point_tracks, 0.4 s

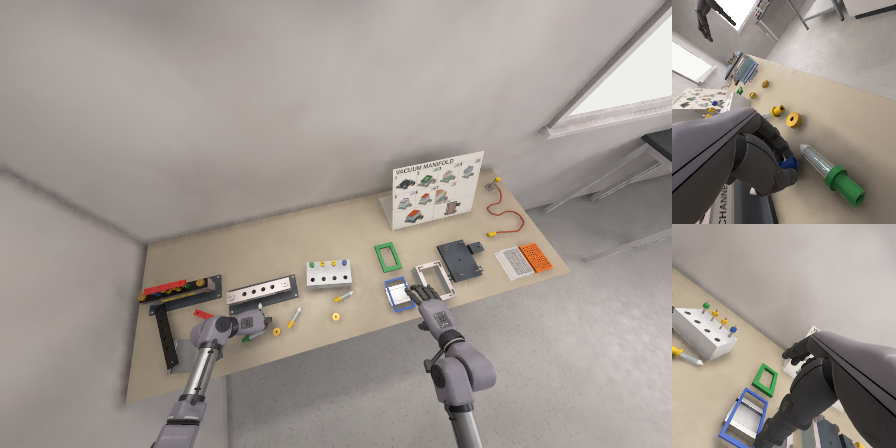R 255 269 717, -9 15 98, -25 -96 12, 96, tips 15 -12 123, 26 105 124, 5 106 125, -16 106 122, -40 102 103. L -292 383 869, -3 27 96, -99 11 -7, 14, tips 15 -31 124, 21 -58 126, 5 -62 125, -12 -43 56, -28 -40 51. Base. Head 0 62. Camera 968, 0 -47 -88
0: (434.3, 316.7, 0.599)
1: (419.9, 325.4, 0.710)
2: (409.4, 288.9, 0.725)
3: (0.015, -0.012, 0.123)
4: (0.026, 0.105, 0.124)
5: (0.005, 0.106, 0.125)
6: (-0.016, 0.106, 0.122)
7: (-0.040, 0.102, 0.103)
10: (249.3, 327.5, 0.754)
11: (255.3, 322.5, 0.868)
12: (264.1, 321.2, 0.870)
13: (0.015, -0.031, 0.124)
14: (0.021, -0.058, 0.126)
15: (0.005, -0.062, 0.125)
16: (-0.012, -0.043, 0.056)
17: (-0.028, -0.040, 0.051)
base: (0.000, 0.000, 0.000)
head: (-0.001, 1.081)

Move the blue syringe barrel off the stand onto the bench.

0: (434.3, 316.8, 0.599)
1: (419.9, 325.3, 0.710)
2: (409.4, 288.8, 0.725)
10: (249.4, 328.8, 0.752)
11: (257.2, 323.3, 0.867)
12: (262.4, 322.6, 0.868)
13: (0.017, -0.040, 0.122)
14: (0.021, -0.052, 0.124)
15: (0.005, -0.059, 0.123)
